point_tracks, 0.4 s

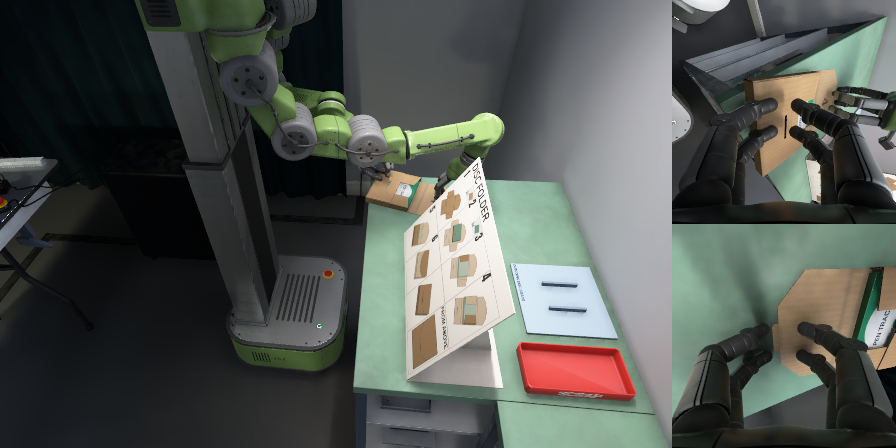R 332 -70 1247, -15 64 75, -90 -40 16, 30, tips 18 -23 146, 18 23 147, -18 22 146, -18 -22 146. L 149 -160 1315, 65 70 31, 65 -29 -70, 14, tips 18 15 147, 18 -15 147, -18 -15 147, -18 15 147. Base. Camera 1677, -4 -71 -70
0: (465.1, 168.5, 1.157)
1: (457.6, 202.3, 1.244)
2: (441.4, 195.6, 1.251)
3: (0.018, -0.023, 0.146)
4: (0.018, 0.023, 0.147)
5: (-0.018, 0.022, 0.146)
6: (-0.018, -0.022, 0.146)
10: (359.0, 141.1, 1.278)
11: (387.7, 168.7, 1.303)
12: (379.6, 172.9, 1.327)
13: (0.018, 0.015, 0.147)
14: (0.018, -0.015, 0.147)
15: (-0.018, -0.015, 0.147)
16: (-0.018, 0.015, 0.147)
base: (0.000, 0.000, 0.000)

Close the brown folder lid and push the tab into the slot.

0: (467.5, 166.6, 1.160)
1: (458.6, 200.2, 1.248)
2: (442.3, 193.0, 1.254)
3: (0.018, -0.024, 0.147)
5: (-0.018, 0.023, 0.146)
6: (-0.018, -0.023, 0.146)
10: (358.8, 142.9, 1.283)
11: (388.7, 169.7, 1.305)
12: (378.0, 175.1, 1.336)
14: (0.018, -0.026, 0.149)
15: (-0.018, -0.027, 0.150)
